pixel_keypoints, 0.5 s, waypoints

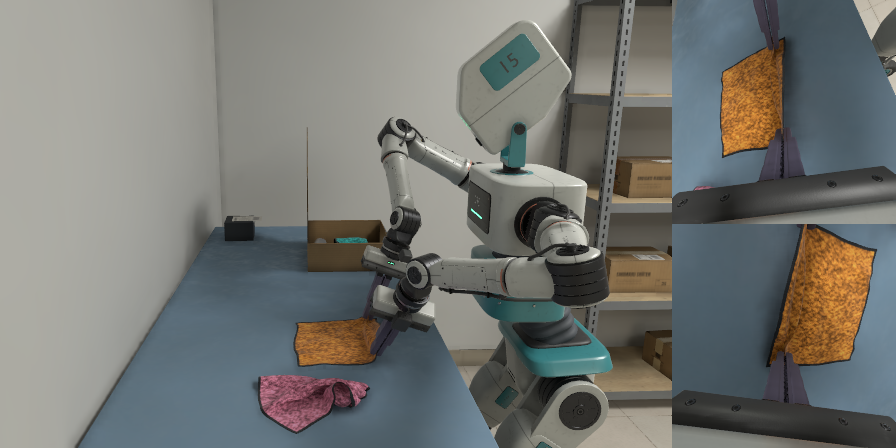R 83 229 1514, -34 92 21, -94 -32 -11, 2. L 92 274 1312, -32 71 63, 94 32 12, 2. Base. Camera 611, 0 -97 -24

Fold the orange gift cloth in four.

R550572501535636501530634501 L563637501545687501538684501 B500500500
